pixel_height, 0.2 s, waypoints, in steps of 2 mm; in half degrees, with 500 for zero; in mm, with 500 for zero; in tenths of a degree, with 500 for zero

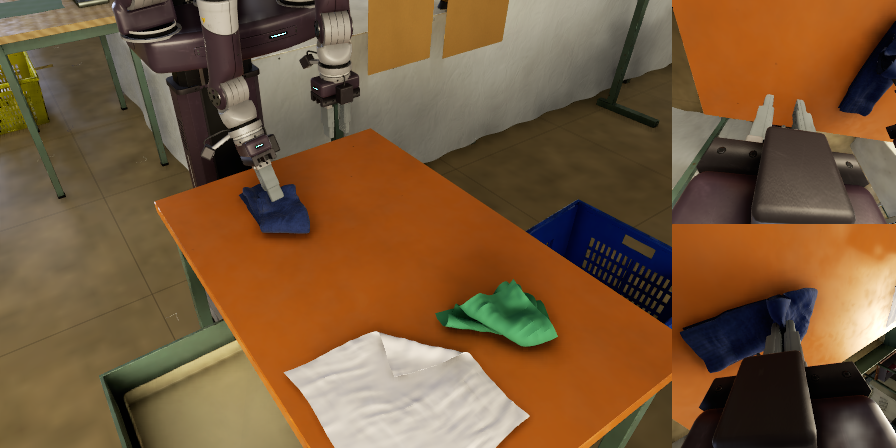R -146 622 897, 34 88 -32, 41 -45 -80, 7. L -16 558 1054, 0 100 0, -84 0 -54, 30. Base. Camera 1481, -2 62 79, 100 3 0

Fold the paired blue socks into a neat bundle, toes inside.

R273197420489496491498 L335128461 B500500500
